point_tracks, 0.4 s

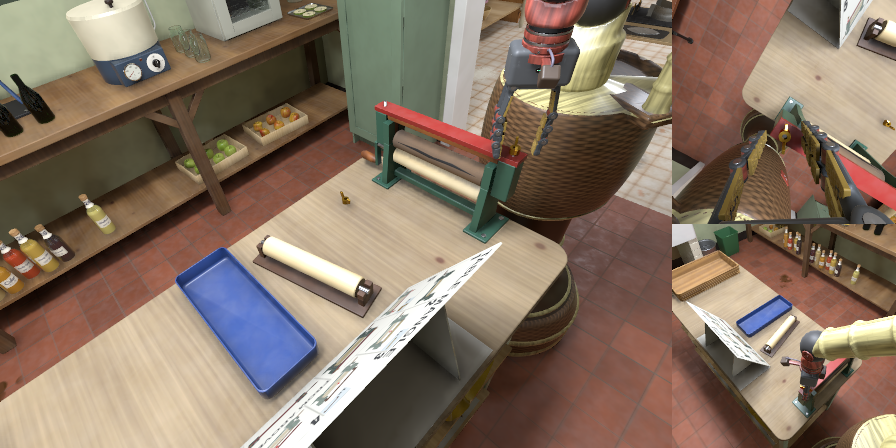R 337 -150 683, 12 69 72, -97 -7 23, 56. Base. Camera 659, -12 -69 -71
0: (533.4, 80.2, 0.597)
1: (538.7, 142.8, 0.674)
2: (494.5, 142.2, 0.691)
base: (0.000, 0.000, 0.000)

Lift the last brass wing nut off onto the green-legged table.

0: (533.2, 80.5, 0.597)
1: (526.7, 142.9, 0.679)
2: (505.8, 142.6, 0.687)
